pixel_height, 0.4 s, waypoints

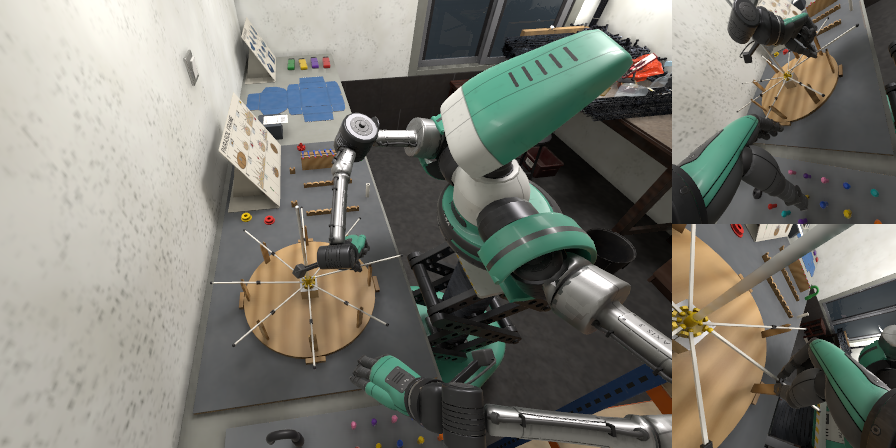R 45 700 505, 41 91 4, -10 0 100, 0, tips 15 37 124, 16 55 126, 7 45 63, -10 43 55, -22 42 51. L 90 650 181, 0 100 -1, 68 -1 -73, 96, tips 15 12 123, 21 -106 124, 4 -106 125, -12 -107 122, -28 -104 102. Base. Camera 826, -1 73 69, 100 2 0

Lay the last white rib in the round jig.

R356265122502500500500t501510497i502491497m500500500r500499500l501500501 L390388177500499501500 B500500500
